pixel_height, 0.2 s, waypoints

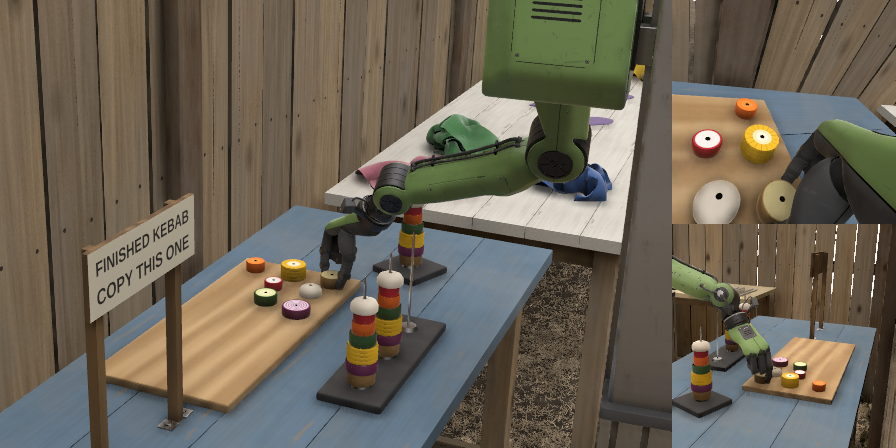R 20 770 1811, -19 98 -10, -46 0 89, 24, tips 15 19 125, 15 73 126, 6 43 74, -10 40 66. Base. Camera 802, 1 35 94, 100 -3 0

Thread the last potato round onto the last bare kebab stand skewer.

R332274033500500500484t501508498i501491498m501500497r500500497 B500500500
